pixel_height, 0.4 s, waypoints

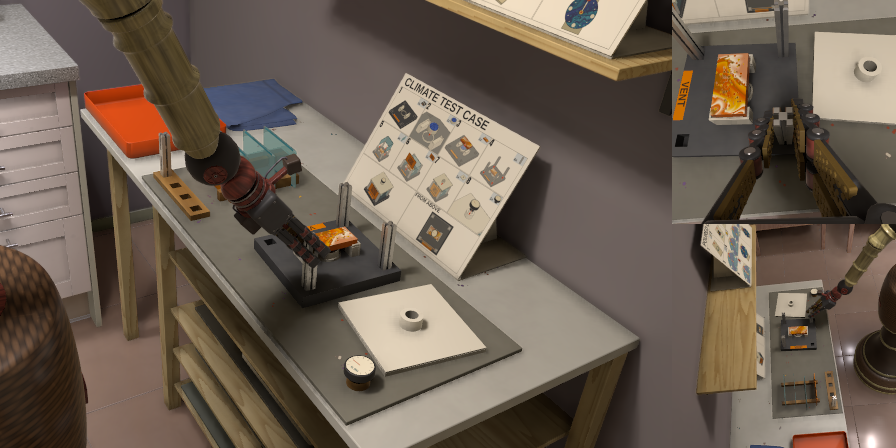R 10 720 1106, 57 76 33, 50 0 -87, 18. Camera 836, 4 52 86, 100 -7 0

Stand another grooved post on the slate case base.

R310253104500500500491
